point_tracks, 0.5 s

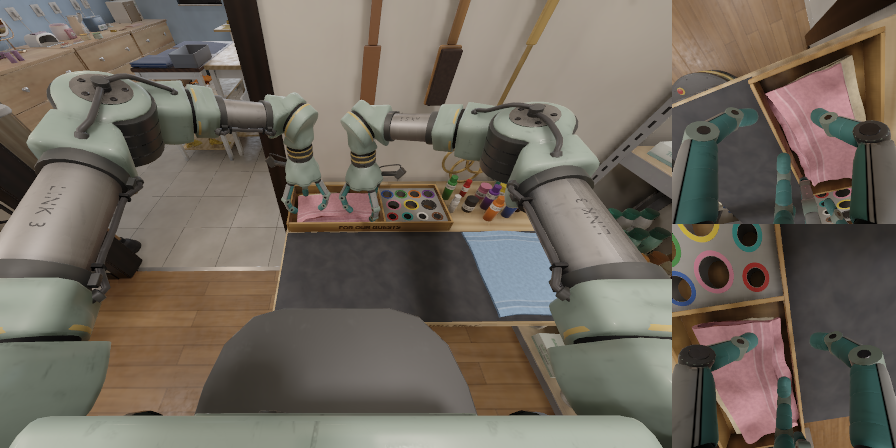R 83 -45 644, 11 70 70, -60 61 -51, 66, tips 0 -41 146, 36 21 147, -35 21 147. L -83 -62 641, 0 66 75, -18 -74 65, 67, tips 0 42 146, 36 -21 147, -36 -21 147. Base. Head 0 49. Camera 540, 0 -66 -75
0: (362.7, 171.3, 0.560)
1: (371.6, 199.0, 0.666)
2: (355.4, 216.3, 0.622)
3: (0.000, -0.041, 0.146)
4: (0.036, 0.021, 0.147)
5: (-0.035, 0.021, 0.147)
10: (301.2, 165.8, 0.551)
11: (304.6, 191.4, 0.670)
12: (307.6, 212.2, 0.613)
13: (0.000, 0.042, 0.146)
14: (0.036, -0.021, 0.147)
15: (-0.036, -0.021, 0.147)
base: (0.000, 0.000, 0.000)
head: (0.000, 0.849)

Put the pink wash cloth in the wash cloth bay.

0: (360.4, 179.8, 0.578)
1: (371.2, 206.1, 0.682)
2: (352.9, 222.5, 0.641)
3: (0.000, -0.042, 0.146)
4: (0.035, 0.020, 0.147)
5: (-0.036, 0.021, 0.147)
10: (301.3, 165.8, 0.551)
11: (304.7, 191.4, 0.670)
12: (307.6, 212.2, 0.613)
13: (0.000, 0.041, 0.146)
